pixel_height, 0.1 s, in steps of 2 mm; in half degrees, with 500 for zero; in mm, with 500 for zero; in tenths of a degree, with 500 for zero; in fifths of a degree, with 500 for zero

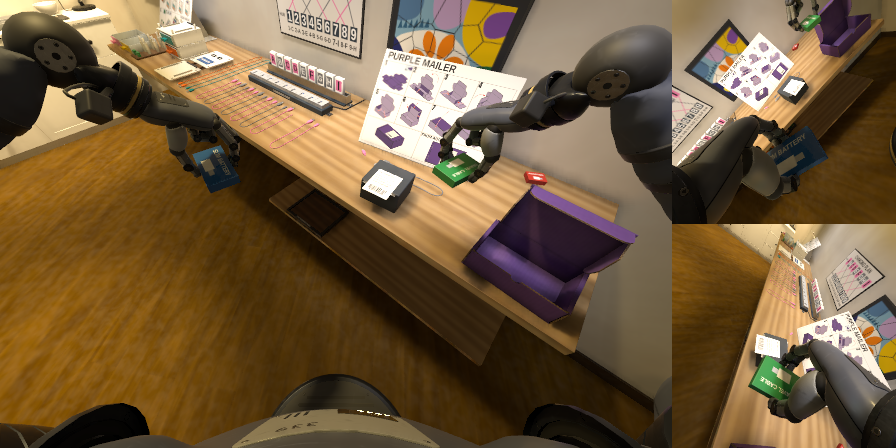R 233 303 374, 0 100 0, -51 0 86, 46, tips 15 16 124, 24 77 125, 7 78 125, -10 42 56, -22 42 51. L -227 302 377, 0 100 0, -84 0 -54, 50, tips 15 -15 124, 24 -80 125, 6 -80 125, -10 -43 56, -22 -42 51. Base. Head 0 52. Camera 1360, 0 79 62, 100 0 0

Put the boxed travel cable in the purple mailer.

R460165528500500500485t502520496i499488498m500490498r500500500l500500500 L213163530500500500485t501479496i499509499m500511498r500500500l500500500 B504500437 E499500
